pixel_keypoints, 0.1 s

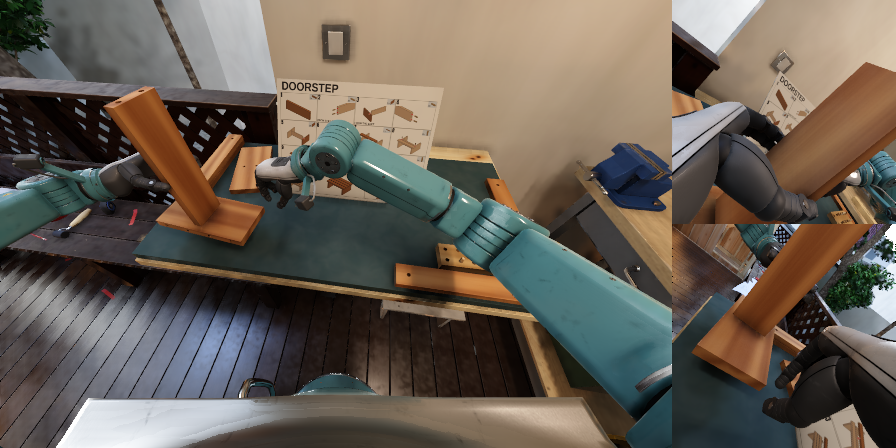R -141 -54 512, -22 53 81, -86 -50 9, 7, tips 15 31 125, 15 63 125, 6 43 74. L -312 -102 444, 96 22 -16, -27 75 -61, 68, tips 15 -5 124, 20 -88 125, 3 -89 125. Base. Head 0 52. Camera 509, 0 -62 -78

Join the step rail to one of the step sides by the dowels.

R438403500441466501434460499t500500500i500501500m500499499 L294406499329439510354406490t504455490i500531496m501516498 B481502449 E500499
